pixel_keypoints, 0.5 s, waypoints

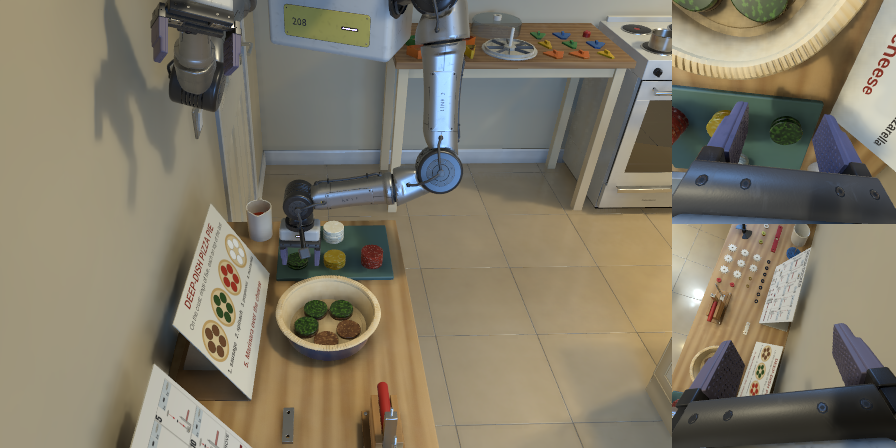R -202 -243 852, 4 99 -15, -85 -5 -53, 94. L -88 83 1467, -1 80 59, -100 -3 2, 69. Base. Camera 1044, 1 -80 -60

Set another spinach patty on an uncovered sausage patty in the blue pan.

R361141500 L459475546444534538477528550 B500500500
